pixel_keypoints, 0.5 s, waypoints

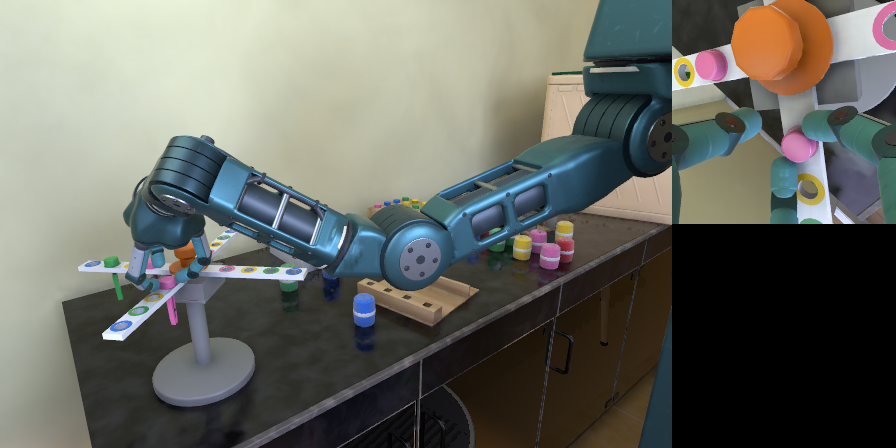R -249 70 628, -26 72 64, 56 66 -51, 31, tips 0 -25 153, 19 11 152, -20 11 151. Base. Camera 475, -4 -95 -32

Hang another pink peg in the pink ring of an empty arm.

R329449492322524497336566489t500500500i505503501m494503502 B500500500
